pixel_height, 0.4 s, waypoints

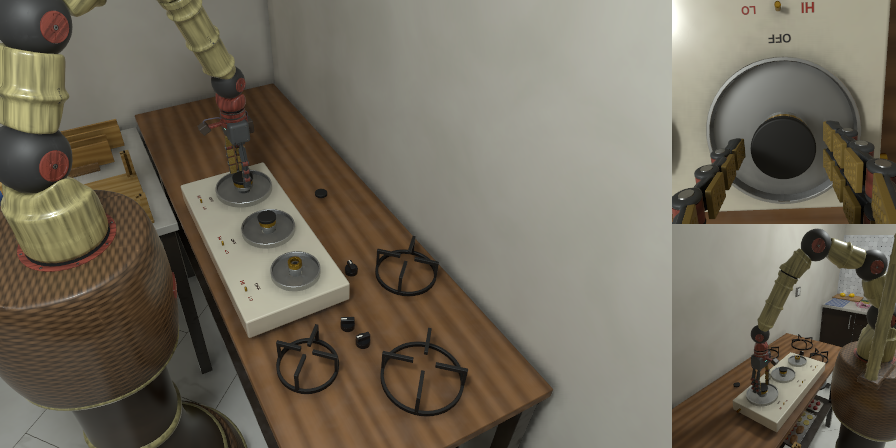R -272 880 1234, 0 100 0, -45 0 89, 71. Base. Camera 1008, -1 66 76, 100 1 0

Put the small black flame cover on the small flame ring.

R240169140500500500481 B500500500
